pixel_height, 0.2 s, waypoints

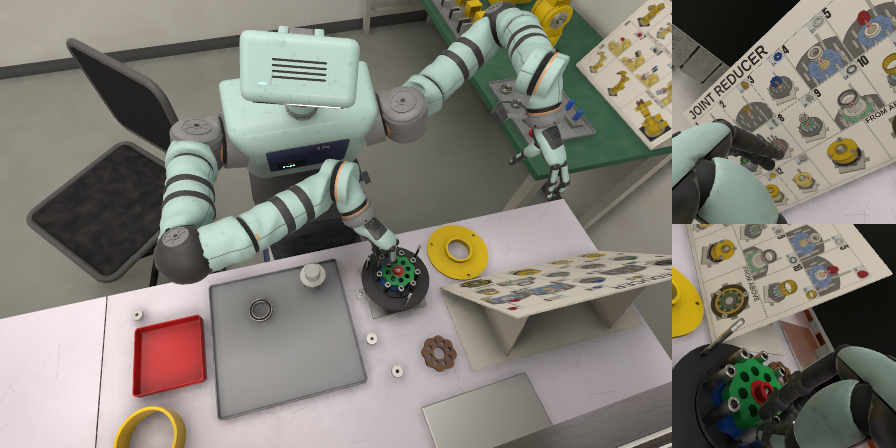R 100 702 332, 5 99 -11, 77 -11 -63, 1, tips 14 32 104, 21 45 106, 5 46 106. L 400 590 455, 0 100 0, -56 0 83, 81, tips 13 10 103, 18 -89 104, 3 -90 105. Base. Camera 832, 0 86 50, 100 -1 0

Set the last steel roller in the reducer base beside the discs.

R379258116502500501499t500512496i497492497m499492496 L531176242500502499500 B500500500
